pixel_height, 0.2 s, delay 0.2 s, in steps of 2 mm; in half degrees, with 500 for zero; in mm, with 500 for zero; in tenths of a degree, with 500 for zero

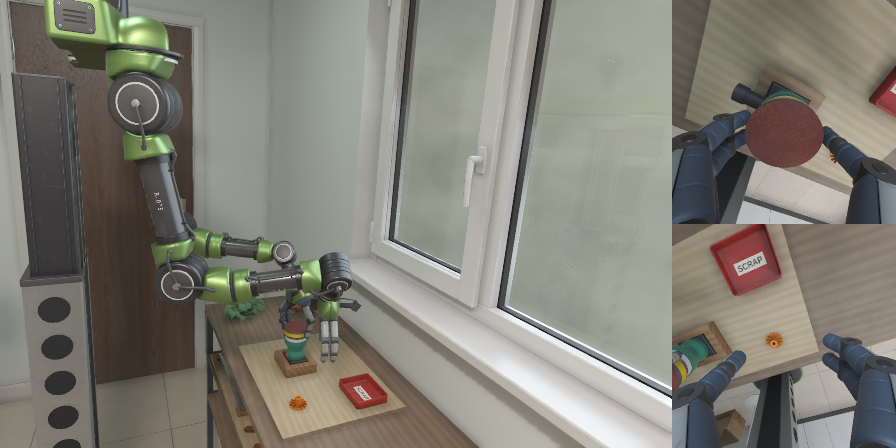R 6 552 1024, 0 100 0, 17 0 -98, 84, tips 0 -51 145, 12 50 147, -12 50 147. L -85 616 1242, -1 100 0, 74 1 -67, 72, tips 0 46 145, 12 -43 147, -12 -43 147. Base. Camera 1526, 1 22 98, 100 -6 0

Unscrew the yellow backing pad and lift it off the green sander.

R324345487500500500499t500500500i500500500m500500500 L295327455500580500509t500504500i500494500m500495500 B500500500
